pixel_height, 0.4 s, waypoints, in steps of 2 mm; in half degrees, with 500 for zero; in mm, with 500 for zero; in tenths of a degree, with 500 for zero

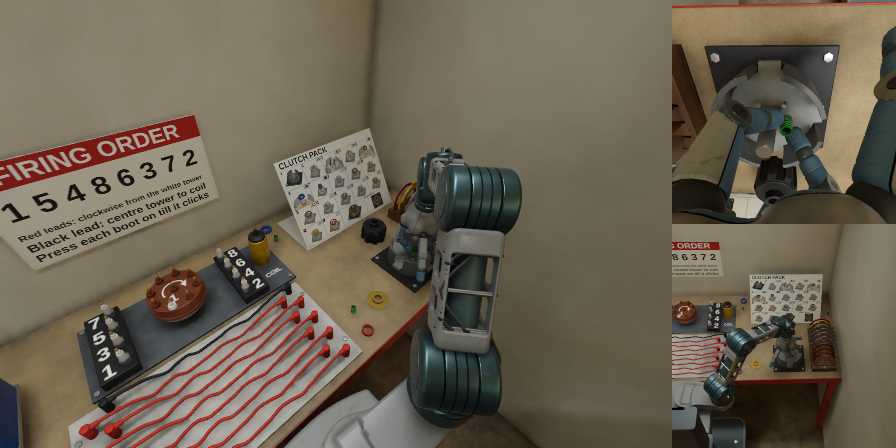R 232 615 628, 0 100 6, -100 0 7, 10, tips 0 -14 157, 116 0 144, 0 15 157, -116 0 145. Base. Camera 1566, 0 64 77, 100 0 0

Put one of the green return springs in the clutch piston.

R413250468500500500490t500501500i500500500m500498499r500500499 B500500500
